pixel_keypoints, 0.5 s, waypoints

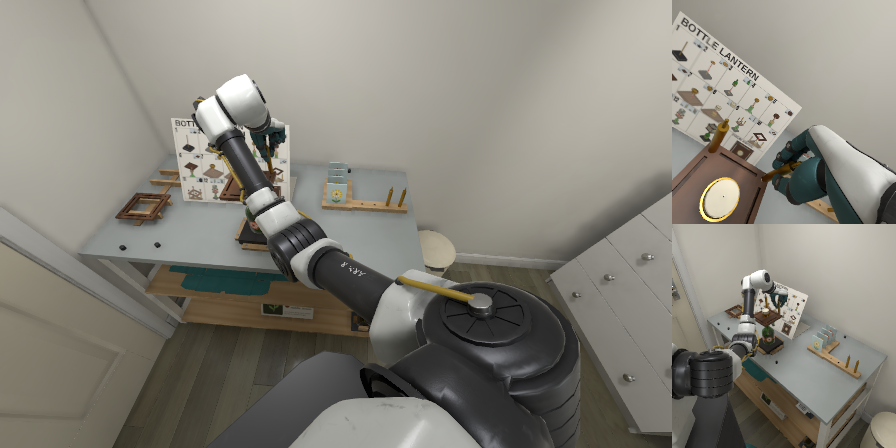R -195 -198 678, -5 63 77, 7 -77 63, 5, tips 16 35 124, 25 54 126, 6 57 125, -10 42 57, -22 41 52. Base. Head -41 46. Camera 1400, 4 -66 -75

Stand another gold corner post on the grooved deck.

R423339514431403516432398508t501507498i499496499m500497498r500500500l500500501 B500500500
